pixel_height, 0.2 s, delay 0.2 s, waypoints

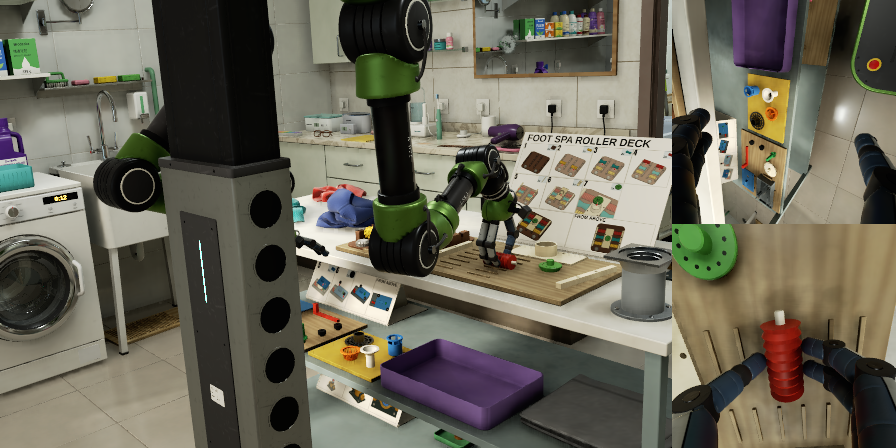R 338 472 1541, 0 100 1, -76 0 -65, 32, tips 0 -25 146, 12 24 147, -12 24 146. L -114 502 1610, 41 85 35, -64 53 -55, 126, tips 0 75 145, 12 -74 147, -12 -74 147. Base. Camera 509, -2 24 97, 100 7 0

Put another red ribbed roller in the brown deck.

R499255037499500500484t500506498i500495498m500496500 L301272007501500500500i500500500m500500500 B500499500
